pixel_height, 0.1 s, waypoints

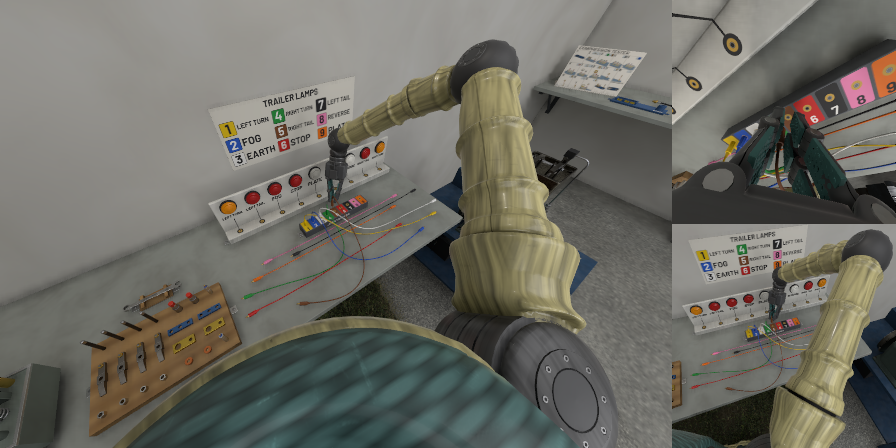R -10 648 717, -9 94 -32, 96 0 -28, 11. Base. Head -26 49. Camera 746, 0 76 66, 100 0 0

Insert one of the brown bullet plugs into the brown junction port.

R334198086501500499489 B500500500 E501500
